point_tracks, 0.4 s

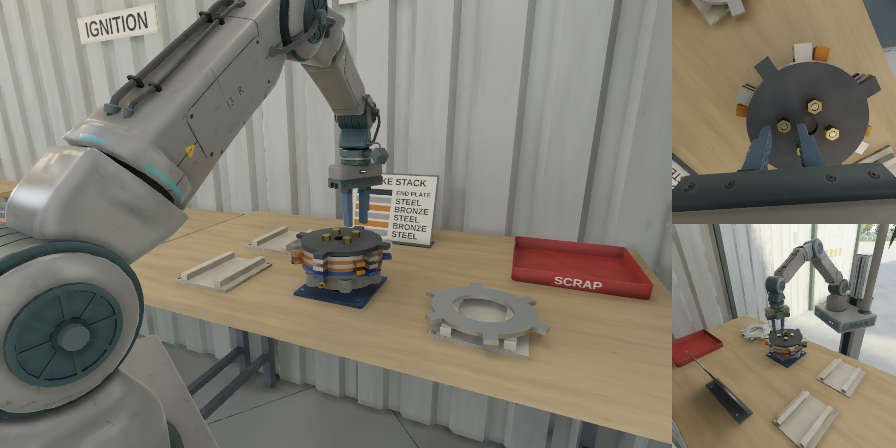R 43 -10 841, 2 96 27, -82 16 -54, 30. Base. Camera 370, -2 -96 -27
0: (354.8, 163.0, 0.809)
1: (363.9, 216.6, 0.855)
2: (345.5, 220.3, 0.827)
base: (0.000, 0.000, 0.000)

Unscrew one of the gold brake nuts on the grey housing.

0: (354.7, 174.6, 0.816)
1: (363.8, 227.1, 0.862)
2: (345.5, 231.0, 0.835)
